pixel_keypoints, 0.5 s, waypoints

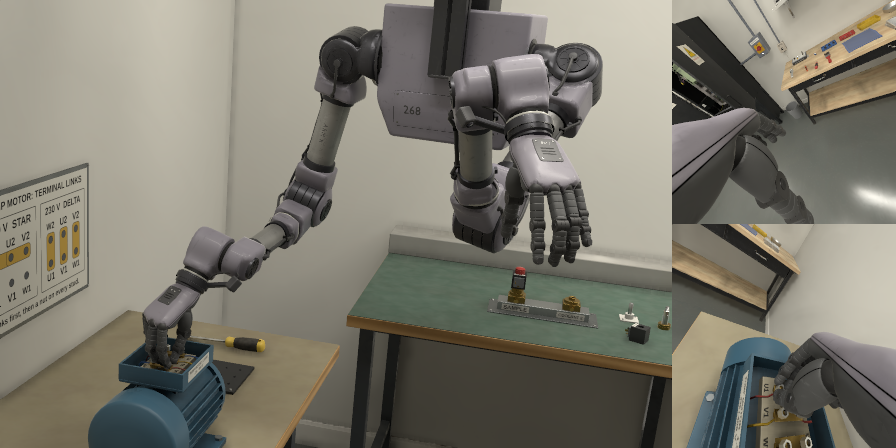R -313 254 1574, -8 96 25, -64 15 -76, 3, tips 15 39 123, 21 58 126, 5 55 125, -11 40 64, -27 38 58. L 249 23 1095, -7 96 25, -24 -27 93, 96, tips 15 12 123, 26 -105 124, 5 -106 125, -16 -106 122, -40 -102 103. Base. Camera 883, 7 -96 -26

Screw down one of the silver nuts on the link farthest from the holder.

R336611499339700496331701503t502516493i499488495m500491495r500500494l500500497 L700390500 B500500500
